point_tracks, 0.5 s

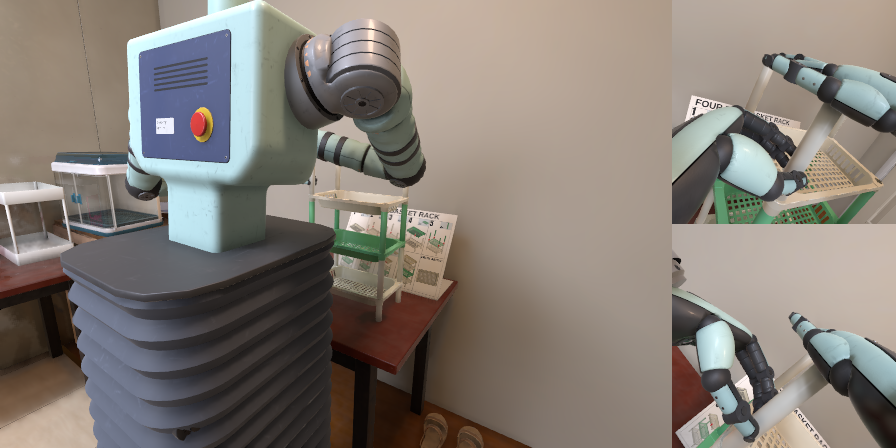R -69 -154 1007, 11 75 66, 26 -66 71, 24, tips 47 87 63, 22 118 84, 4 129 85. L -77 -129 996, 76 42 -49, -61 23 -76, 13, tips 13 -25 104, 20 -51 106, 6 -50 105. Base. Camera 1109, 2 -97 -24
0: (306.4, 137.8, 0.929)
1: (310.6, 177.3, 0.992)
2: (315.0, 169.5, 1.023)
3: (0.047, 0.087, 0.063)
4: (0.022, 0.118, 0.084)
5: (0.004, 0.129, 0.085)
10: (283.1, 167.7, 1.055)
11: (306.3, 181.5, 0.984)
12: (313.5, 180.1, 1.008)
13: (0.013, -0.025, 0.104)
14: (0.020, -0.051, 0.106)
15: (0.006, -0.050, 0.105)
base: (0.000, 0.000, 0.000)

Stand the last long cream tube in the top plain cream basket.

0: (338.9, 119.1, 0.879)
1: (331.7, 162.0, 0.939)
2: (337.7, 155.8, 0.971)
3: (0.047, 0.087, 0.062)
4: (0.023, 0.121, 0.080)
10: (281.2, 167.0, 1.061)
11: (302.7, 181.0, 0.985)
12: (312.7, 179.0, 1.019)
13: (0.012, -0.019, 0.104)
14: (0.020, -0.060, 0.106)
15: (0.006, -0.059, 0.105)
